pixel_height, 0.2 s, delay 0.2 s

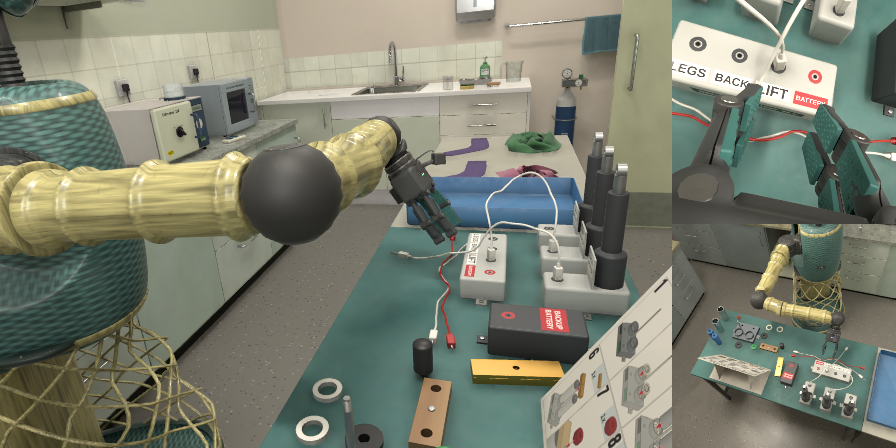R 193 392 934, 53 82 -21, -36 -1 -93, 51. Camera 519, -3 36 93, 100 9 0

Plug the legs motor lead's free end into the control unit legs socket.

R427221122513515528503
